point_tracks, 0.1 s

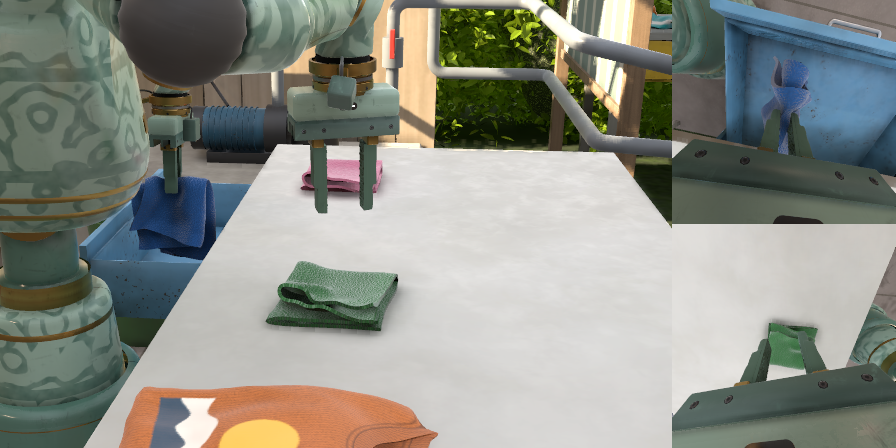R 8 -27 978, 1 94 33, -98 8 -19, 39. L -275 -67 1527, -1 97 26, 11 -26 96, 12. Base. Camera 1269, 0 -94 -33
0: (341.8, 87.8, 0.938)
1: (369.0, 195.9, 0.984)
2: (316.2, 199.9, 0.972)
10: (170.0, 112.8, 1.496)
11: (175.0, 181.6, 1.542)
12: (169.6, 185.6, 1.511)
base: (0.000, 0.000, 0.000)

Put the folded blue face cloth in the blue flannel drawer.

0: (341.9, 88.0, 0.938)
1: (369.0, 196.1, 0.984)
2: (316.2, 200.1, 0.972)
10: (168.4, 121.6, 1.480)
11: (173.1, 191.1, 1.525)
12: (168.4, 194.8, 1.498)
base: (0.000, 0.000, 0.001)
